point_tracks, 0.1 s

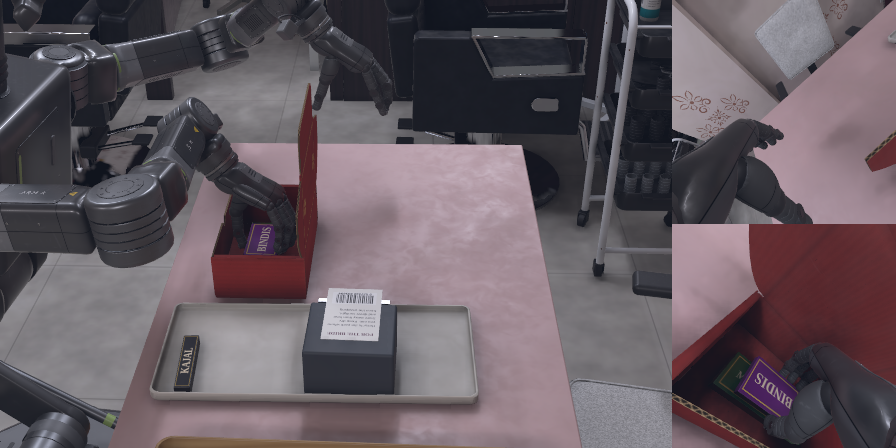R -115 27 1577, 2 92 40, 100 1 -7, 50, tips 15 13 125, 21 78 126, 4 78 126, -12 73 122, -27 74 109. L 25 -206 1716, 2 84 54, -99 -7 16, 96, tips 15 12 123, 21 -106 124, 4 -106 125, -13 -107 122, -28 -104 102. Base. Camera 908, -3 -84 -54
0: (259.2, 169.2, 1.530)
1: (241.4, 239.4, 1.580)
2: (285.2, 239.8, 1.575)
3: (0.015, 0.013, 0.125)
4: (0.021, 0.078, 0.126)
5: (0.004, 0.078, 0.126)
6: (-0.012, 0.073, 0.122)
7: (-0.027, 0.074, 0.109)
10: (348.1, 39.7, 1.651)
11: (316.5, 103.1, 1.725)
12: (382.4, 106.5, 1.707)
13: (0.015, 0.012, 0.123)
14: (0.021, -0.106, 0.124)
15: (0.004, -0.106, 0.125)
16: (-0.013, -0.107, 0.122)
17: (-0.028, -0.104, 0.102)
base: (0.000, 0.000, 0.000)

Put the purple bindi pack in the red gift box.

0: (259.4, 169.5, 1.530)
1: (240.7, 239.6, 1.580)
2: (286.0, 240.1, 1.575)
3: (0.015, 0.011, 0.125)
4: (0.021, 0.080, 0.126)
5: (0.004, 0.079, 0.125)
6: (-0.012, 0.075, 0.121)
7: (-0.027, 0.076, 0.109)
10: (348.2, 39.8, 1.651)
11: (316.6, 103.1, 1.725)
12: (382.5, 106.7, 1.707)
